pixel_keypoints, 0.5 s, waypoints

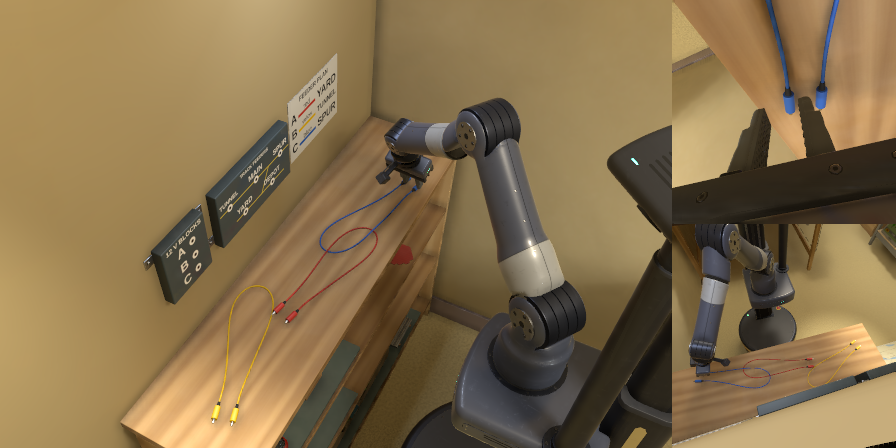R 202 -113 1729, 21 40 89, -84 -40 37, 29. Base. Camera 1235, 0 -69 -73

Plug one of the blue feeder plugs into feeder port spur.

R573404520 B500500500
